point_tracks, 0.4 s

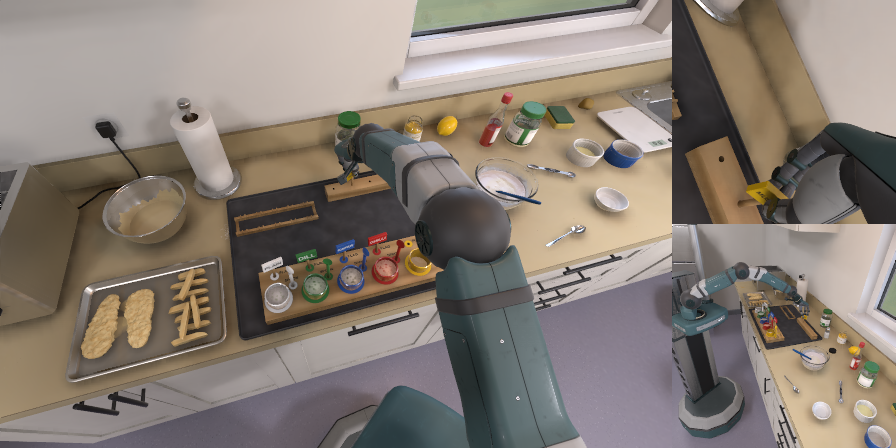R 45 -150 898, 23 43 87, -54 -69 49, 5, tips 15 35 124, 24 53 126, 7 57 125. Base. Head 40 55. Camera 738, 0 -58 -82
0: (342.1, 141.8, 0.794)
1: (353.6, 172.4, 0.892)
2: (348.7, 167.1, 0.904)
3: (0.015, 0.035, 0.124)
4: (0.024, 0.053, 0.126)
5: (0.007, 0.057, 0.125)
base: (0.000, 0.000, 0.000)
head: (0.696, 0.954)

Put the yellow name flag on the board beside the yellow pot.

0: (342.0, 140.2, 0.789)
1: (353.2, 170.7, 0.888)
2: (349.1, 166.3, 0.898)
3: (0.017, 0.051, 0.119)
4: (0.022, 0.045, 0.123)
5: (0.006, 0.051, 0.122)
